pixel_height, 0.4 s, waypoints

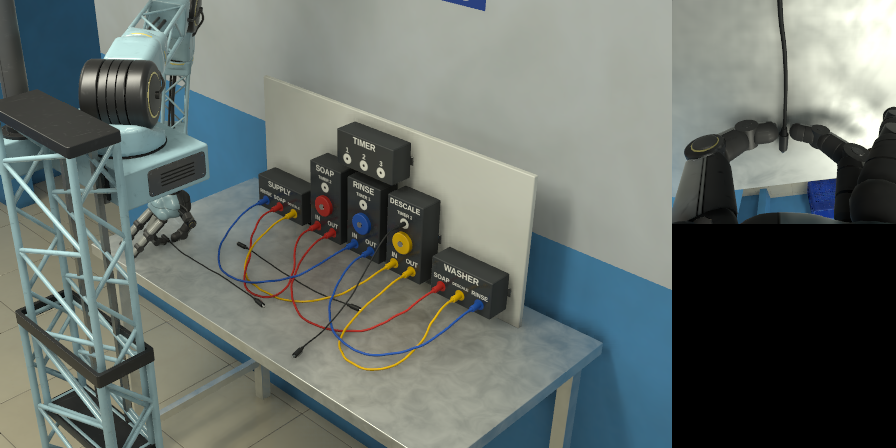R -483 1378 2402, -13 99 7, -81 -7 -58, 13, tips 0 -19 157, 30 125 157, 0 17 160, -30 125 157. Camera 1382, 0 48 88, 100 0 0

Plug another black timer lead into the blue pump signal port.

R168242002500500500488t500504501i500499500m500492500r500500500
